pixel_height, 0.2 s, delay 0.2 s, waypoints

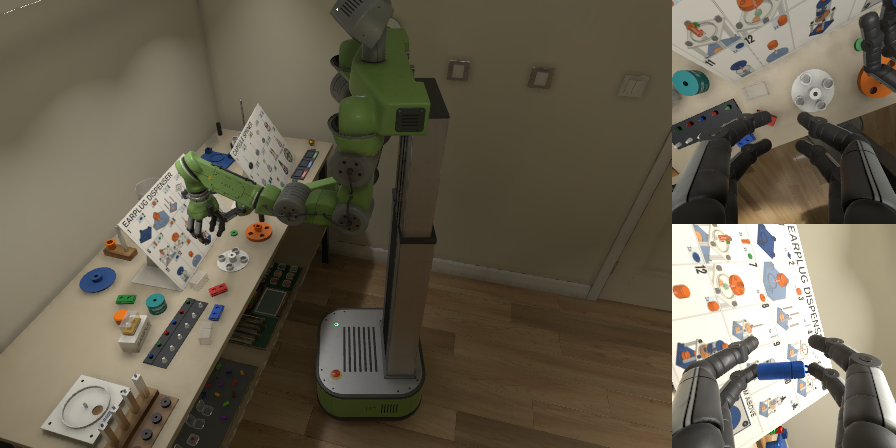R -446 970 1276, -100 3 -1, -3 -96 27, 55, tips 18 -36 146, 18 35 147, -18 36 146, -18 -36 146. L -416 963 1104, 0 100 0, 65 0 76, 28, tips 18 22 147, 18 -22 146, -18 -22 146, -18 22 146. Base. Camera 1150, -1 64 77, 100 1 0

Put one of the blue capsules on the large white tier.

R220215140526493509501t500500501i500500500m500471493r500528493 L201213204499499500501t500500500i500500500m500500500r500500500 B500500500
